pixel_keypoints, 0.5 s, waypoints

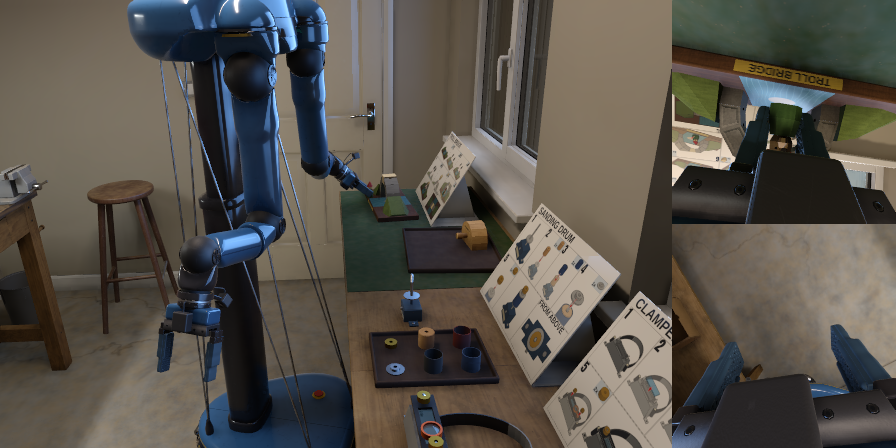R -289 282 1051, -11 99 -4, -94 -9 31, 94. L 132 -132 2220, 79 54 30, -10 -36 93, 31. Base. Camera 765, -3 -93 -37

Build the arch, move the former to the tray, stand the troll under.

R358623500 L511430502533455496534456509 B500500500
